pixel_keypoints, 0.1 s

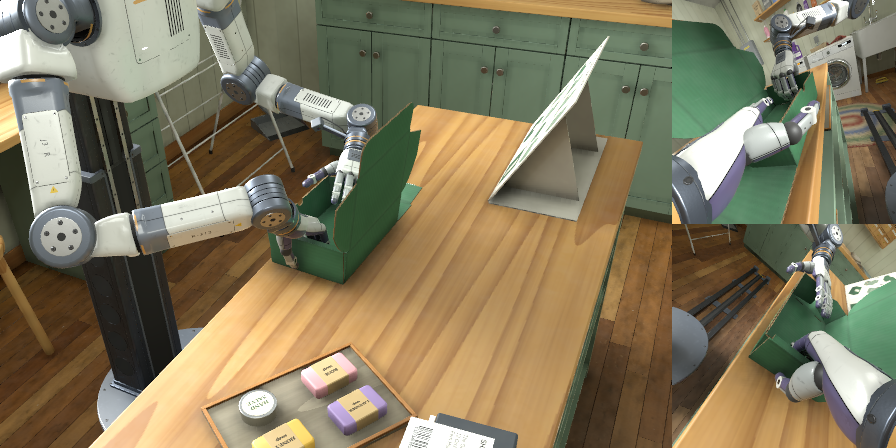R -75 73 1355, 2 84 54, 46 -49 74, 6, tips 16 40 121, 21 61 124, 4 61 124, -13 64 121, -27 62 109. L 1 -35 1536, -25 96 11, -2 -12 99, 74, tips 91 -59 83, 27 -143 97, 4 -153 102, -18 -145 97, -40 -123 85. Base. Camera 1624, -3 -84 -55

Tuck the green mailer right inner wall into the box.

R453482491457560500463552496t501509497i500490497m500497499r500500500l500499500 L513396500499472502500478498t500500500i500500500m500499499r500500500l500500500 B500500500
